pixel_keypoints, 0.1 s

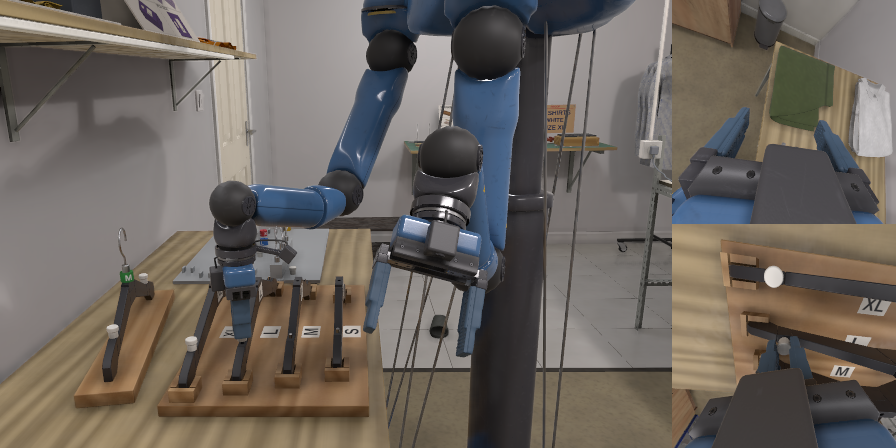R -165 182 977, 2 97 26, -27 -24 93, 19. L 89 117 605, -23 90 -38, -97 -25 -1, 94. Base. Camera 528, -2 -97 -25

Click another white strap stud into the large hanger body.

R401559501407660510405652492 L599511500 B500500500
